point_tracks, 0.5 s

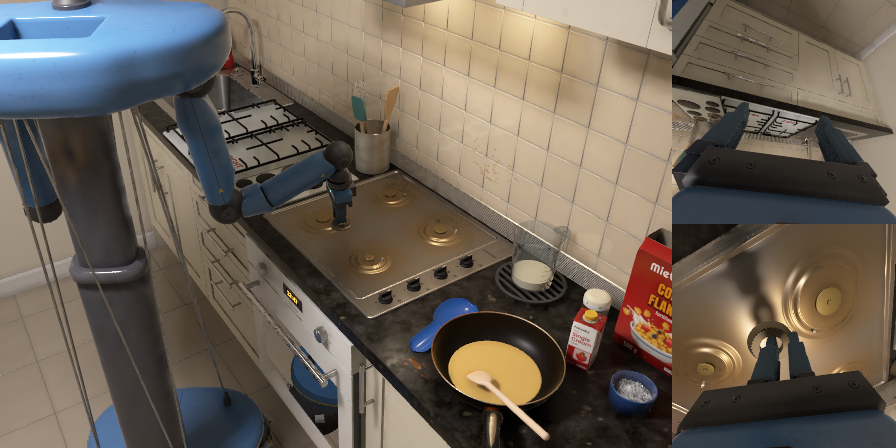R 10 -22 1854, 2 70 71, -29 -68 68, 17. L -782 -250 1996, 42 40 82, -71 -42 57, 94. Base. Camera 1066, -2 -84 -55
0: (337.9, 183.8, 1.769)
1: (340.3, 219.5, 1.842)
2: (336.5, 210.8, 1.867)
10: (50.3, 121.3, 1.898)
11: (71.8, 135.5, 2.029)
12: (89.8, 148.3, 1.964)
base: (0.000, 0.000, 0.000)

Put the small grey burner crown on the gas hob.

0: (367.7, 196.6, 1.730)
1: (367.2, 232.4, 1.803)
2: (366.7, 224.9, 1.824)
